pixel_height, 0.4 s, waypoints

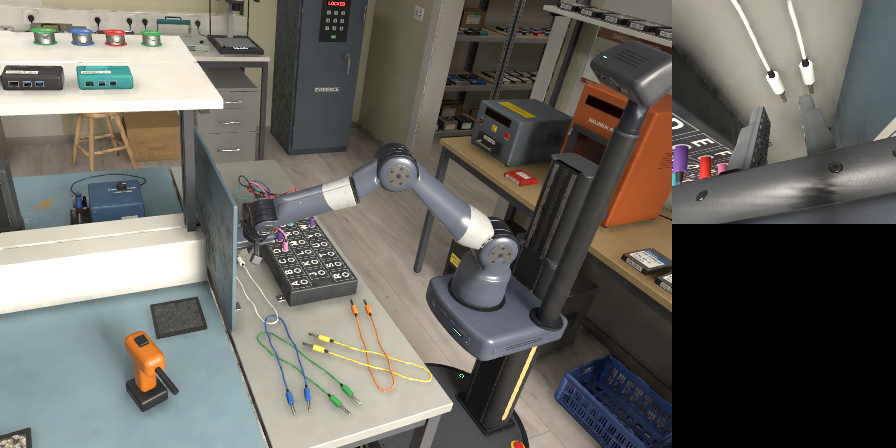R -163 854 1211, -29 83 47, -87 -2 -49, 29. Base. Camera 924, 6 52 85, 99 -12 0

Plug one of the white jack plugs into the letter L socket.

R242254054500500498500 B500500500
